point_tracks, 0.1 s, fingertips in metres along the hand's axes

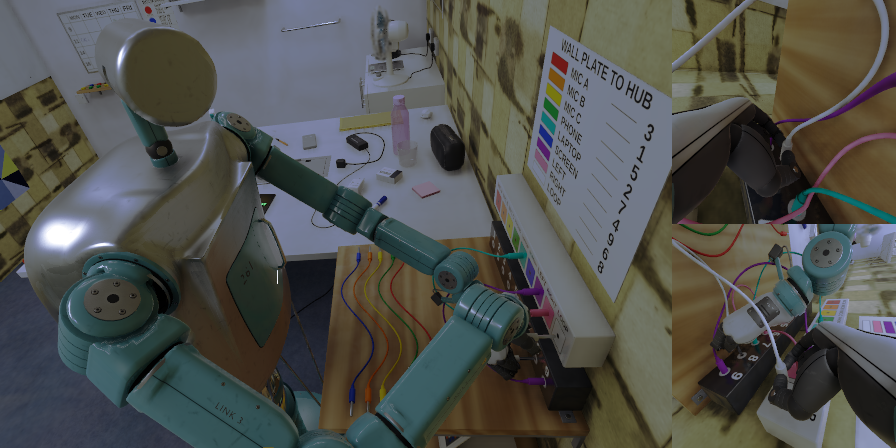R 338 197 665, 73 61 31, 7 -51 86, 2, tips 18 34 106, 18 58 108, 6 44 64. L 363 279 789, 74 52 43, 10 -71 70, 3, tips 18 -33 107, 18 -56 109, 6 -45 64. Base. Camera 778, -15 -78 -60
0: (489.5, 299.1, 0.628)
1: (534.1, 342.7, 0.655)
2: (529.5, 332.9, 0.674)
3 thumb: (0.018, 0.034, 0.106)
4 index: (0.018, 0.058, 0.108)
5 middle: (0.006, 0.044, 0.064)
10: (478.8, 336.4, 0.738)
11: (511.7, 354.7, 0.797)
12: (514.2, 365.3, 0.781)
13 thumb: (0.018, -0.033, 0.107)
14 index: (0.018, -0.056, 0.109)
15 middle: (0.006, -0.045, 0.064)
base: (0.000, 0.000, 0.000)

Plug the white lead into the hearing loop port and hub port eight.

0: (490.3, 298.9, 0.627)
1: (534.7, 342.1, 0.656)
2: (530.4, 333.2, 0.673)
3 thumb: (0.018, 0.042, 0.102)
4 index: (0.020, 0.050, 0.103)
5 middle: (0.006, 0.045, 0.062)
10: (480.2, 335.6, 0.737)
11: (513.0, 354.9, 0.795)
12: (515.2, 364.3, 0.781)
13 thumb: (0.018, -0.042, 0.102)
14 index: (0.020, -0.047, 0.103)
15 middle: (0.006, -0.045, 0.063)
